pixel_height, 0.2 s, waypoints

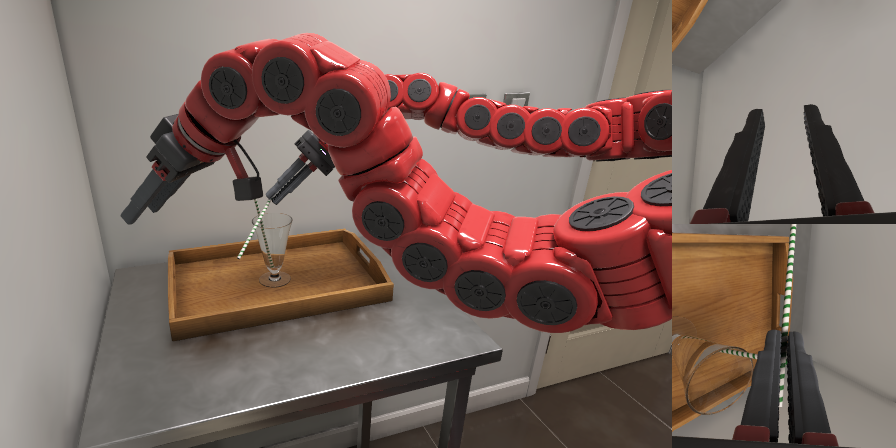R -116 301 833, -70 69 -19, -67 -73 -18, 5. L -243 214 538, -66 71 26, -37 0 -93, 32. Camera 548, 1 40 92, 100 -1 0

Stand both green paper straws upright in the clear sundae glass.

R275170286539468512502 L143207334
